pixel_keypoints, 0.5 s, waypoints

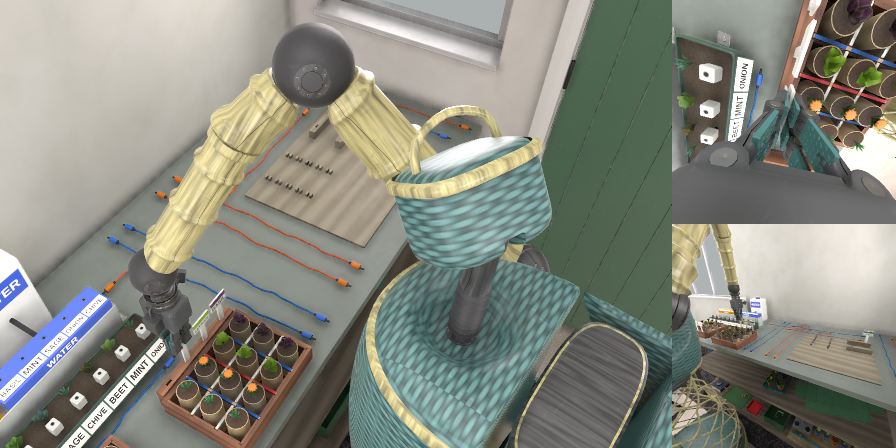R -323 236 1280, 0 67 74, 87 36 -33, 3. Base. Camera 2060, 1 -67 -75

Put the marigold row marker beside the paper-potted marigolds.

R331627508340673507347678508 B500500500
